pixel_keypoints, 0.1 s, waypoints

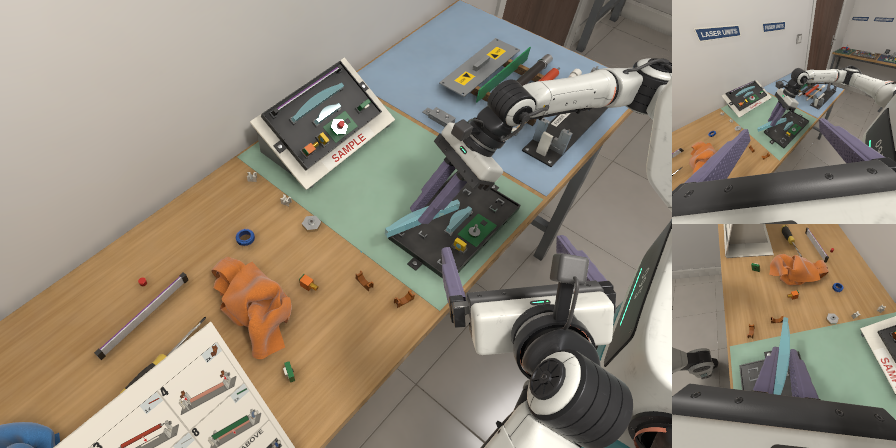R 165 -23 1063, -50 69 52, -43 -72 55, 20. L 208 37 682, 5 -40 92, 99 -11 -10, 128. Base. Camera 963, -2 -60 -80

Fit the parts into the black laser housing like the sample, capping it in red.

R633383545607466539594451534 L693621500728534500607553500 B500500500
